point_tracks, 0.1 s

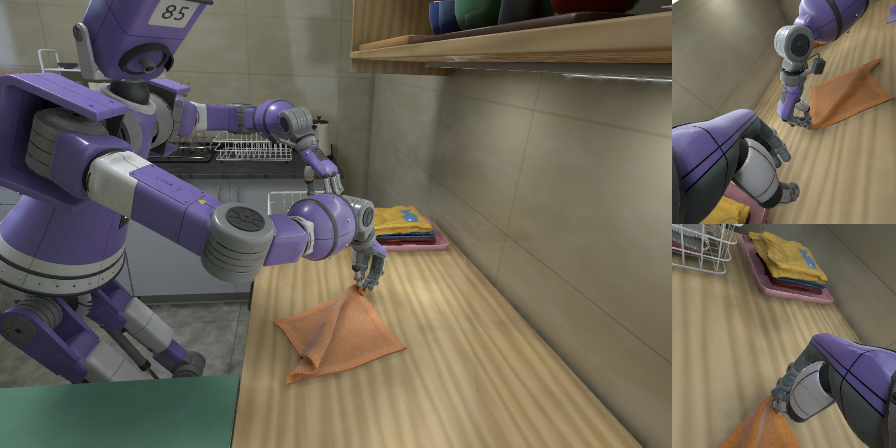R 63 142 949, -13 95 30, 61 -16 77, 0, tips 15 38 124, 22 48 125, 4 47 125, -12 47 122. L -44 -61 1037, -4 92 38, -77 -27 58, 29, tips 15 -25 124, 21 -68 125, 4 -69 126, -13 -69 121. Base. Camera 528, 4 -92 -38
0: (368.3, 235.0, 0.913)
1: (358.3, 282.2, 0.941)
2: (362.9, 279.9, 0.957)
3: (0.015, 0.038, 0.124)
4: (0.022, 0.048, 0.125)
5: (0.004, 0.047, 0.125)
6: (-0.012, 0.047, 0.122)
10: (319.6, 155.5, 0.991)
11: (311.9, 197.9, 1.051)
12: (325.4, 202.2, 1.023)
13: (0.015, -0.025, 0.124)
14: (0.021, -0.068, 0.125)
15: (0.004, -0.069, 0.126)
16: (-0.013, -0.069, 0.121)
base: (0.000, 0.000, 0.000)

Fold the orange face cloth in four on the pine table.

0: (370.1, 233.3, 0.930)
1: (360.3, 279.6, 0.959)
2: (364.8, 277.4, 0.974)
3: (0.021, 0.075, 0.102)
4: (0.017, 0.024, 0.111)
5: (0.005, 0.035, 0.117)
6: (-0.012, 0.048, 0.122)
10: (323.7, 153.6, 1.009)
11: (315.5, 195.4, 1.068)
12: (329.6, 199.4, 1.042)
14: (0.021, -0.069, 0.125)
15: (0.003, -0.070, 0.125)
16: (-0.013, -0.069, 0.122)
